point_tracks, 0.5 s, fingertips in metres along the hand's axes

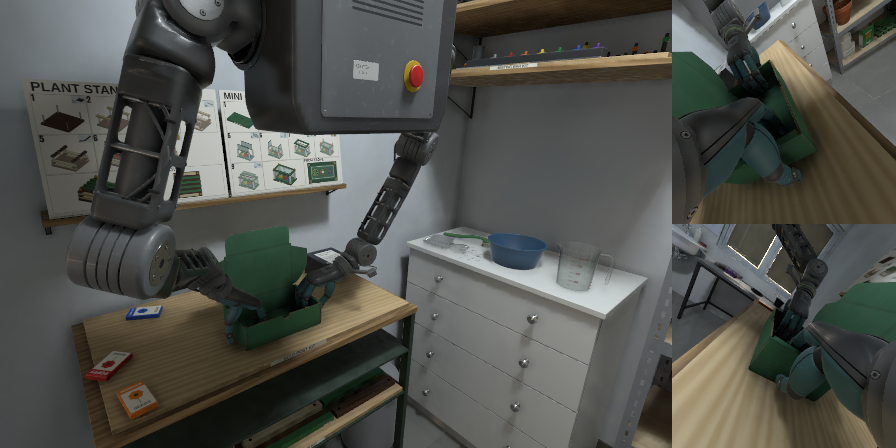R -71 238 1051, -37 93 6, -77 -27 -57, 15, tips 15 35 120, 21 65 124, 4 66 124, -12 68 122. L -226 275 933, -6 97 25, -75 12 -65, 61, tips 15 -8 124, 20 -83 125, 4 -85 125, -12 -86 122. Base. Camera 1446, 2 -96 -29
0: (325.5, 268.5, 1.044)
1: (314.7, 308.6, 1.061)
2: (304.6, 306.8, 1.041)
3 thumb: (0.015, 0.035, 0.120)
4 index: (0.021, 0.065, 0.124)
5 middle: (0.004, 0.066, 0.124)
6 ring: (-0.012, 0.068, 0.122)
10: (244.5, 288.8, 0.903)
11: (229.5, 338.3, 0.907)
12: (258.9, 328.2, 0.959)
13 thumb: (0.015, -0.008, 0.124)
14 index: (0.020, -0.083, 0.125)
15 middle: (0.004, -0.085, 0.125)
16 ring: (-0.012, -0.086, 0.122)
base: (0.000, 0.000, 0.000)

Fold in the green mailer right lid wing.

0: (327.2, 250.0, 1.024)
1: (320.4, 291.3, 1.053)
2: (301.9, 287.8, 1.020)
3 thumb: (0.015, 0.018, 0.124)
4 index: (0.021, 0.075, 0.125)
5 middle: (0.004, 0.074, 0.125)
6 ring: (-0.012, 0.076, 0.122)
10: (244.9, 292.3, 0.903)
11: (228.5, 342.0, 0.904)
12: (258.8, 332.1, 0.958)
13 thumb: (0.016, -0.008, 0.124)
14 index: (0.021, -0.082, 0.126)
15 middle: (0.003, -0.091, 0.127)
